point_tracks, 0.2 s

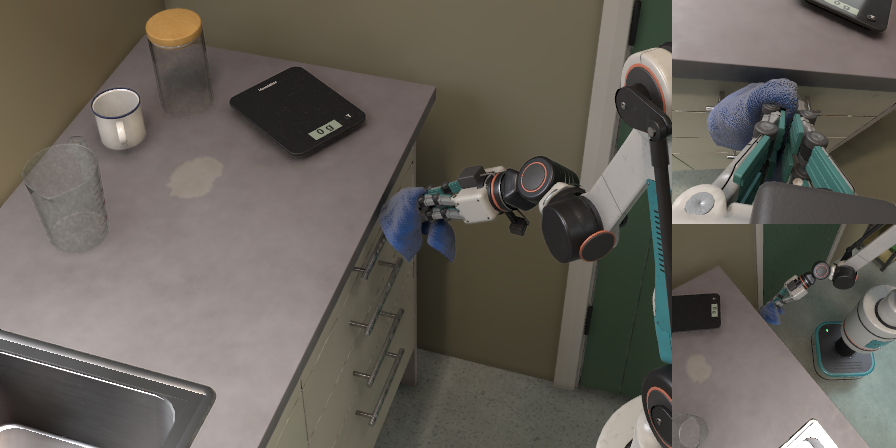R 151 -32 1882, -68 11 73, 53 -60 59, 5. Camera 2198, -5 -72 -69
0: (480.1, 194.7, 1.795)
1: (421.3, 208.6, 1.874)
2: (428.7, 199.7, 1.889)

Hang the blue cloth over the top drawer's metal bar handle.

0: (468.7, 198.3, 1.792)
1: (415.8, 205.1, 1.883)
2: (423.3, 198.8, 1.893)
